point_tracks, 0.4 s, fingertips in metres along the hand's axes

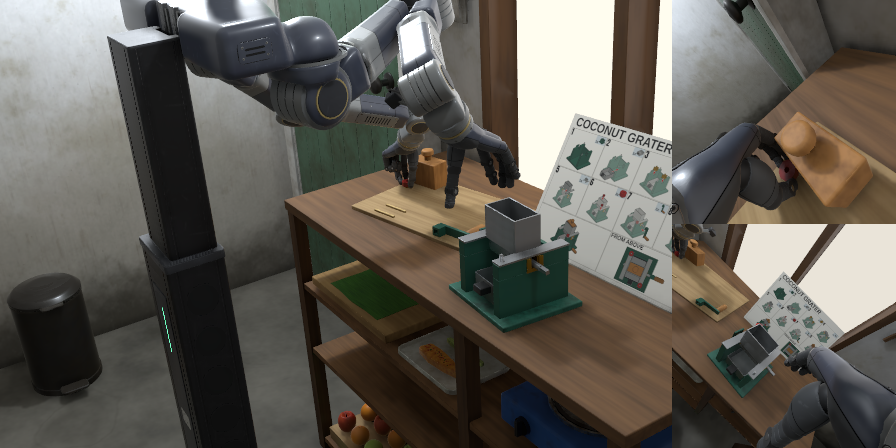R 230 -57 1412, 10 90 42, 76 -34 56, 96, tips 15 -12 123, 21 106 124, 4 106 125, -13 107 122, -28 104 102. L 186 -113 2212, 10 90 42, 39 35 -85, 21, tips 15 -28 124, 24 -65 125, 6 -64 126, -10 -40 62, -21 -40 56. Base. Camera 870, -10 -90 -42
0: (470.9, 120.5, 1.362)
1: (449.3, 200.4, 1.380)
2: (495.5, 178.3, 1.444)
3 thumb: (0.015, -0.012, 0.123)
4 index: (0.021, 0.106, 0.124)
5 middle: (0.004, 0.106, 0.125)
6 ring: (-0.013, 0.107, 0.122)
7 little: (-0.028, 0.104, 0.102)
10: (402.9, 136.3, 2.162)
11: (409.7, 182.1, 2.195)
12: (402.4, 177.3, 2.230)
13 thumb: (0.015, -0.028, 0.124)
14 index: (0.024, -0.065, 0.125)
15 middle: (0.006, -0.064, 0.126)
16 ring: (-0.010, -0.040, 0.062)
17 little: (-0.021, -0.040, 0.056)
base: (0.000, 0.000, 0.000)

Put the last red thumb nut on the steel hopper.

0: (470.9, 120.5, 1.362)
1: (449.2, 200.4, 1.380)
2: (495.5, 178.3, 1.445)
10: (402.7, 133.8, 2.159)
11: (408.1, 178.8, 2.198)
12: (403.5, 175.8, 2.220)
13 thumb: (0.016, -0.042, 0.120)
14 index: (0.023, -0.058, 0.123)
15 middle: (0.006, -0.057, 0.123)
16 ring: (-0.010, -0.041, 0.057)
17 little: (-0.021, -0.041, 0.052)
